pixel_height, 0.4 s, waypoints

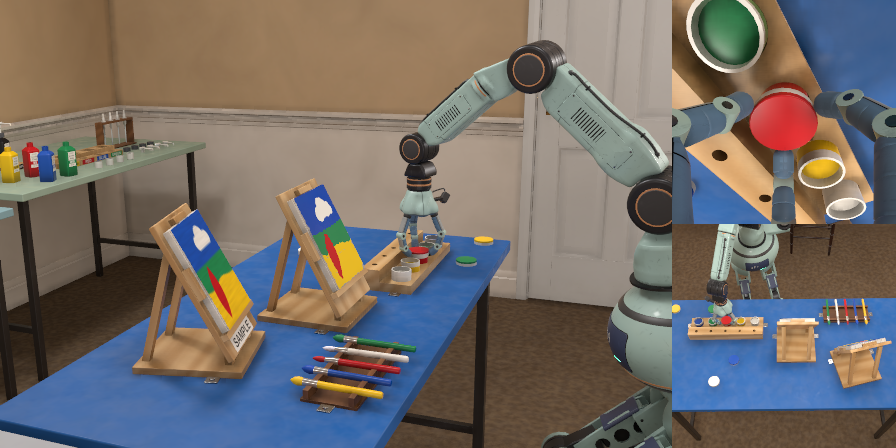R 196 553 1875, 1 100 0, 15 0 -99, 52, tips 0 -34 146, 29 17 146, -30 17 146. Base. Camera 608, 0 25 97, 100 1 0

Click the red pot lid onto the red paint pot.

R418247055500500500510t500495500i505503500m496502500 B500500500
